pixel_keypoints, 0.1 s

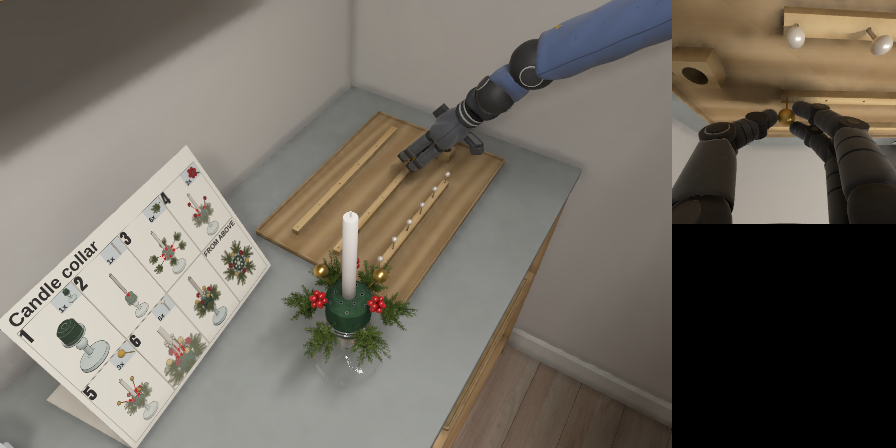R 181 -162 1300, -50 35 79, -56 57 -60, 17, tips 0 -20 177, 15 20 178, -15 19 178. Base. Camera 898, 0 -68 -73

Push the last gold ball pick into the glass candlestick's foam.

R610358500578392496574398504t500504499i500497499m500499499 B500500500
